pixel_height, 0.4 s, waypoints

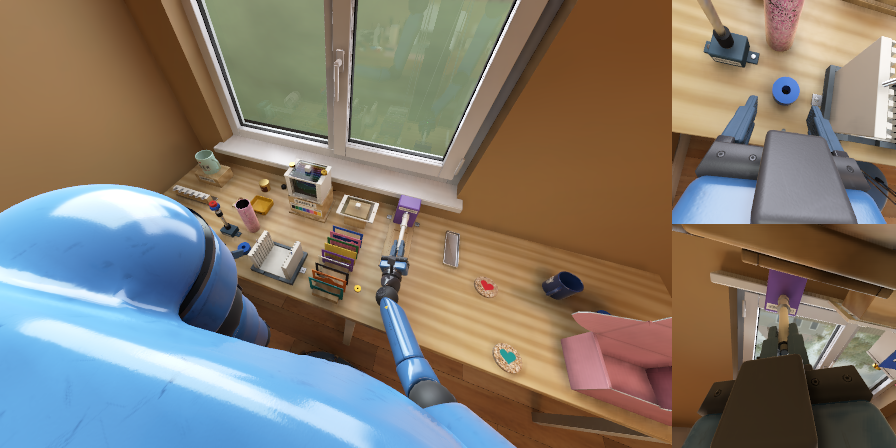R 248 746 470, 35 0 94, -86 40 32, 15. L -413 765 454, 21 75 62, 95 0 -32, 72. Base. Camera 842, 0 79 61, 100 0 0

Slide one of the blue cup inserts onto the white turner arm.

R398244094535500596485 L230249077 B500499500
